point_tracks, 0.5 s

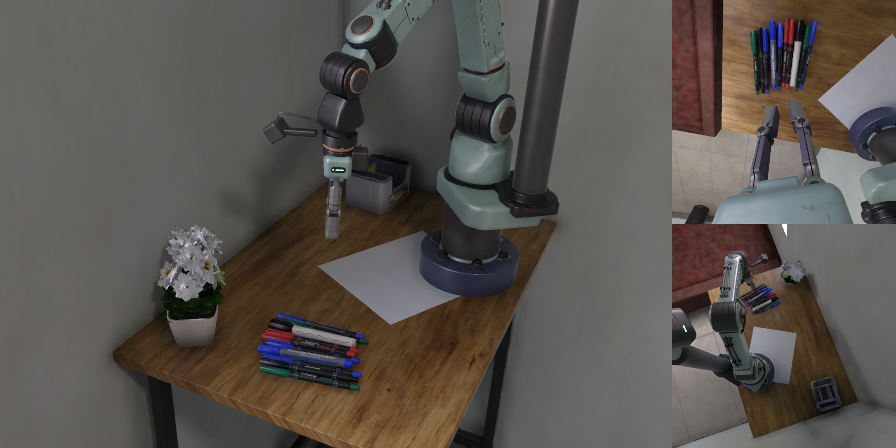R -5 -2 949, -8 88 48, -3 -48 88, 13. Camera 661, 2 -88 -47
0: (338.4, 137.3, 0.892)
1: (331.7, 227.3, 0.935)
2: (331.0, 215.4, 0.964)

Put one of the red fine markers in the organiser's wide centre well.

0: (393.3, 217.5, 0.929)
1: (371.8, 297.4, 0.975)
2: (377.4, 284.8, 1.004)
